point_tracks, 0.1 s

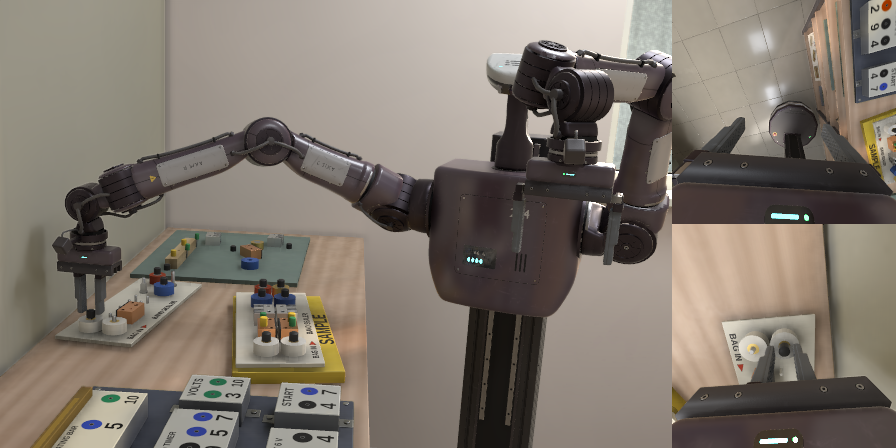R -479 162 1449, -4 98 22, -99 -8 15, 26. L 310 34 1018, -5 97 22, -93 -12 36, 110. Base. Camera 560, 5 -97 -22
0: (88.3, 246.2, 1.423)
1: (101.0, 306.8, 1.446)
2: (79.0, 304.6, 1.453)
10: (570.8, 161.2, 0.992)
11: (512.8, 241.6, 1.041)
12: (610.8, 254.6, 0.995)
base: (0.000, 0.000, 0.000)

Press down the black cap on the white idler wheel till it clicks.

0: (88.1, 241.8, 1.422)
1: (100.8, 302.6, 1.444)
2: (78.8, 300.4, 1.451)
10: (570.9, 161.2, 0.992)
11: (512.8, 241.7, 1.041)
12: (610.9, 254.7, 0.995)
